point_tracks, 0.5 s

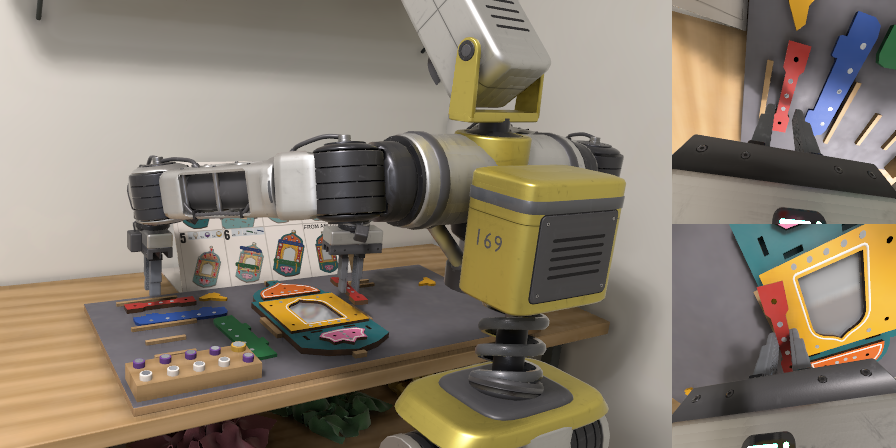R 26 125 1294, -7 97 25, -93 2 -37, 17. L -358 122 1247, -7 97 24, 50 24 -83, 25. Base. Camera 509, 7 -97 -25
0: (352.7, 227.3, 1.265)
1: (356.3, 284.0, 1.301)
2: (339.4, 285.0, 1.288)
10: (151.8, 226.0, 1.218)
11: (154.6, 289.4, 1.228)
12: (148.6, 281.8, 1.266)
base: (0.000, 0.000, 0.000)

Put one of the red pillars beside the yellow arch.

0: (347.5, 237.7, 1.257)
1: (347.2, 294.4, 1.292)
2: (338.7, 295.6, 1.282)
10: (151.8, 226.1, 1.218)
11: (154.6, 289.4, 1.228)
12: (148.6, 281.9, 1.266)
